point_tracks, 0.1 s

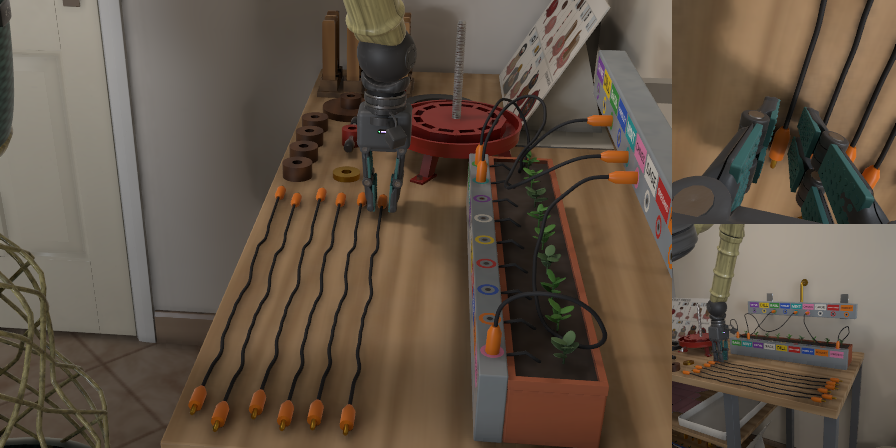R 75 -46 1465, 0 90 44, -99 -5 10, 21. Base. Camera 642, 0 -89 -45
0: (383.8, 122.8, 1.412)
1: (394.8, 194.9, 1.463)
2: (369.1, 193.7, 1.467)
base: (0.000, 0.000, 0.000)

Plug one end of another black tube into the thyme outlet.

0: (383.8, 127.3, 1.415)
1: (394.8, 199.1, 1.466)
2: (369.2, 197.8, 1.470)
